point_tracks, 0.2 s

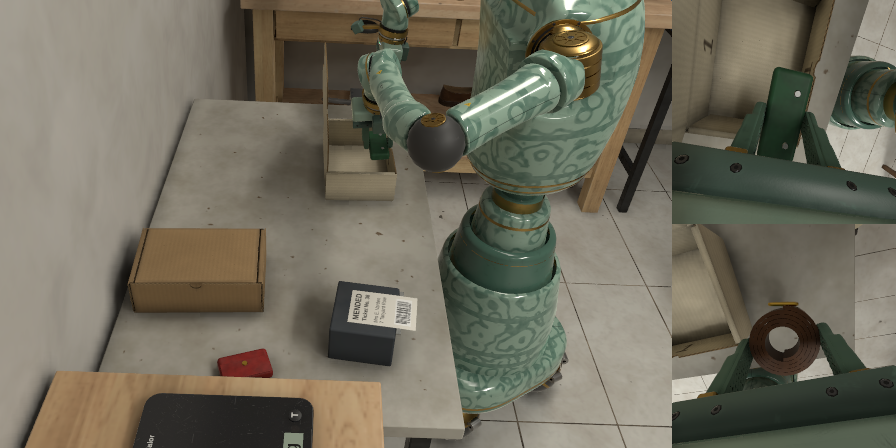R 111 -344 1672, -16 77 62, -4 -63 77, 72. L 92 -180 1479, 3 55 84, 100 -6 0, 41. Base. Camera 911, 5 -78 -63
0: (390.2, 38.6, 1.598)
1: (381.6, 93.1, 1.637)
2: (378.3, 75.4, 1.708)
10: (378.1, 102.5, 1.379)
11: (390.9, 139.9, 1.479)
12: (363.3, 141.5, 1.479)
base: (0.000, 0.000, 0.000)

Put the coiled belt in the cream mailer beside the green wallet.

0: (387.9, 31.2, 1.618)
1: (380.4, 84.5, 1.662)
2: (377.7, 68.6, 1.726)
10: (374.6, 90.4, 1.422)
11: (385.6, 127.5, 1.523)
12: (361.3, 128.8, 1.523)
